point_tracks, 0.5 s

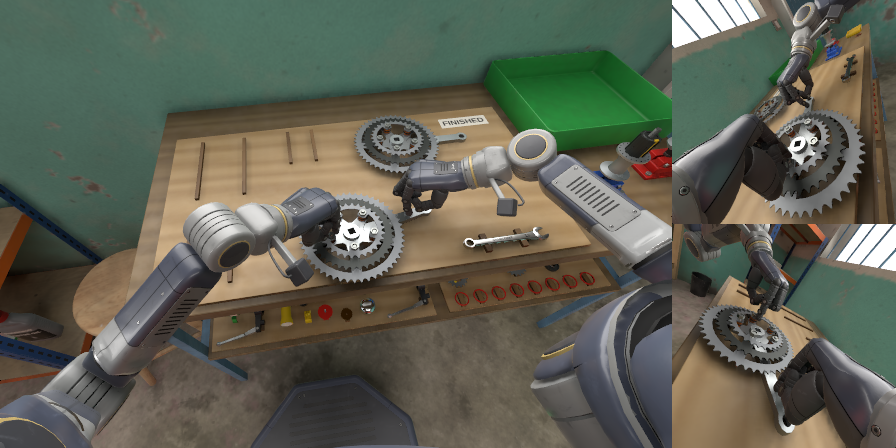R 140 -31 633, -34 54 77, -91 -38 -14, 0, tips 21 44 81, 20 35 117, 6 44 74, -10 40 66, -23 39 60. L -6 13 578, 29 37 88, -62 78 -13, 0, tips 21 -45 80, 17 -51 126, 6 -44 74, -10 -40 67, -22 -39 60. Base. Camera 537, 0 -56 -83
0: (438.0, 168.7, 0.540)
1: (407.2, 209.9, 0.634)
2: (398.6, 206.1, 0.631)
3: (0.021, 0.044, 0.081)
4: (0.020, 0.035, 0.117)
5: (0.006, 0.044, 0.074)
6: (-0.010, 0.040, 0.066)
7: (-0.023, 0.039, 0.060)
10: (308.6, 202.2, 0.472)
11: (328.4, 234.0, 0.577)
12: (335.0, 225.7, 0.580)
13: (0.021, -0.045, 0.080)
14: (0.017, -0.051, 0.126)
15: (0.006, -0.044, 0.074)
16: (-0.010, -0.040, 0.067)
17: (-0.022, -0.039, 0.060)
base: (0.000, 0.000, 0.000)

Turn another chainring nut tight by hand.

0: (436.8, 172.2, 0.548)
1: (406.6, 212.1, 0.642)
2: (398.1, 208.4, 0.640)
4: (0.017, 0.048, 0.124)
5: (0.006, 0.044, 0.075)
7: (-0.022, 0.039, 0.060)
10: (295.3, 207.2, 0.467)
11: (317.8, 238.4, 0.572)
12: (324.4, 230.0, 0.574)
13: (0.021, -0.045, 0.081)
14: (0.017, -0.048, 0.124)
16: (-0.010, -0.040, 0.066)
17: (-0.022, -0.038, 0.060)
